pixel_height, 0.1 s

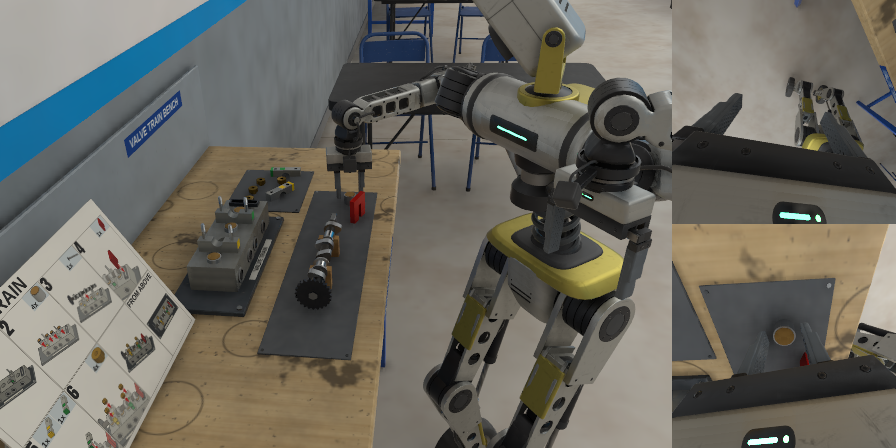R 10 715 1384, 0 100 0, 100 0 5, 45. L 309 453 653, 0 100 0, -46 0 89, 110. Base. Camera 745, -2 50 86, 100 4 0

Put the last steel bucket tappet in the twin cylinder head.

R349191030499500500475 L585263292 B500500500
